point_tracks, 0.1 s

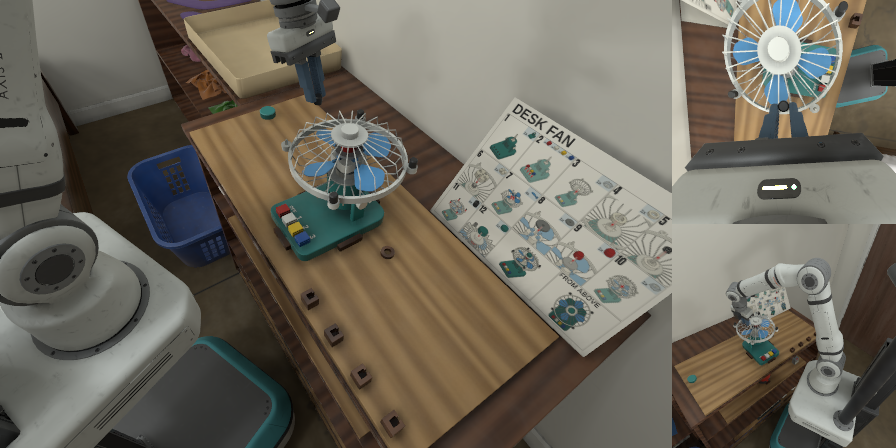R -40 -247 691, 18 73 66, -68 58 -45, 15. Base. Camera 674, 3 -63 -78
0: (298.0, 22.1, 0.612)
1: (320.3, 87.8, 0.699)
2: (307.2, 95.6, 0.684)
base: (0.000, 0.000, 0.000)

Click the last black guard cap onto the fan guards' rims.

0: (271.9, 30.4, 0.606)
1: (298.5, 95.0, 0.692)
2: (292.8, 100.5, 0.681)
base: (0.000, 0.000, -0.001)
